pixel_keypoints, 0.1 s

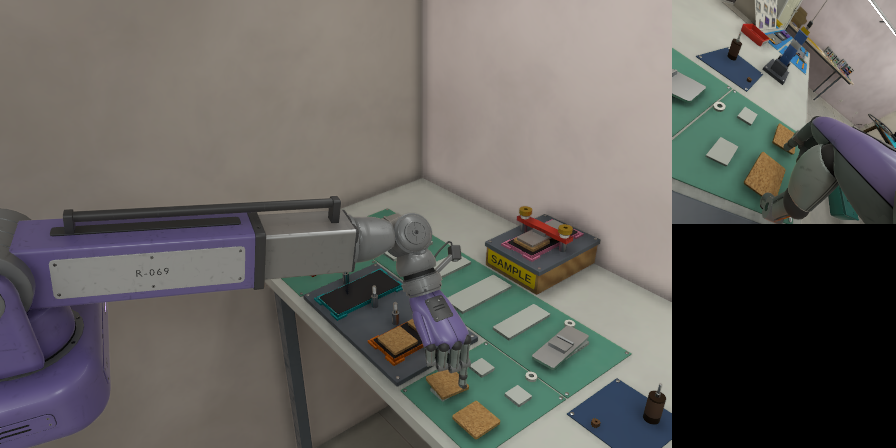R 189 237 997, 6 86 50, 41 43 -80, 40, tips 15 7 122, 15 88 122, 7 36 87, -9 31 78, -18 32 70. Base. Camera 766, -7 -86 -50

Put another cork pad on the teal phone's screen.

R612630504600696506621733502t500500500i500500500m500500500r500500500l500500500 B500500500
